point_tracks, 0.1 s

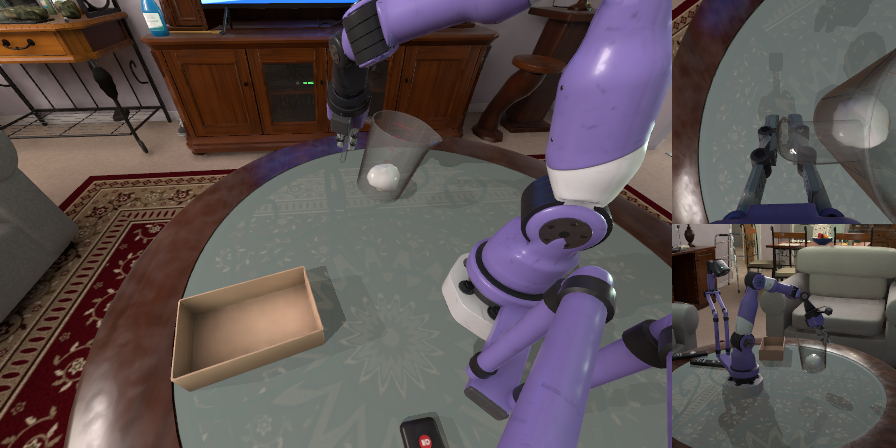R 22 -167 518, 1 26 96, 94 33 -10, 9. Camera 409, 0 -71 -71
0: (347.9, 97.2, 0.402)
1: (339.1, 138.8, 0.520)
2: (352.6, 143.1, 0.517)

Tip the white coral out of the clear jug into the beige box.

0: (333.3, 90.2, 0.370)
1: (321.6, 137.1, 0.484)
2: (331.5, 140.7, 0.484)
